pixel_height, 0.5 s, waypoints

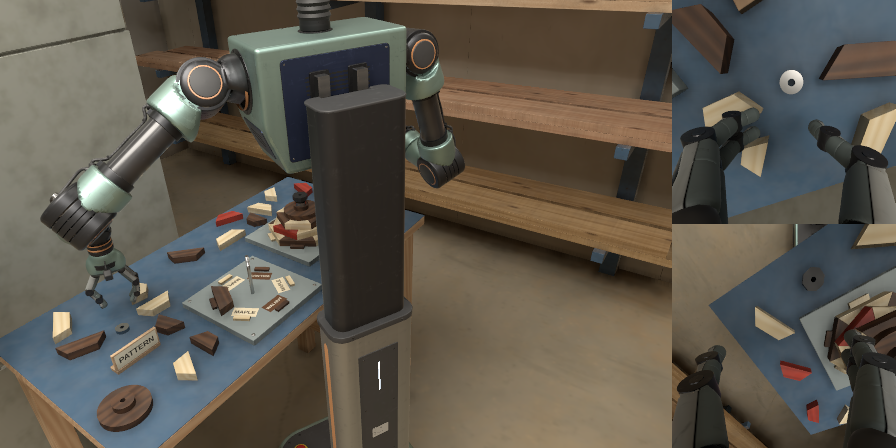R 70 699 1508, 0 100 0, -89 0 -45, 126, tips 0 -75 146, 12 74 147, -12 74 147. L -609 811 1074, 1 100 -1, -91 1 -41, 54, tips 0 36 146, 12 -35 147, -12 -35 147. Base. Camera 883, -3 50 87, 100 6 0

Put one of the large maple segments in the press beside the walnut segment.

R369174183500500500500i500500500m500500500 L055308065501499501501t500501500i500499500m500499500 B500500500
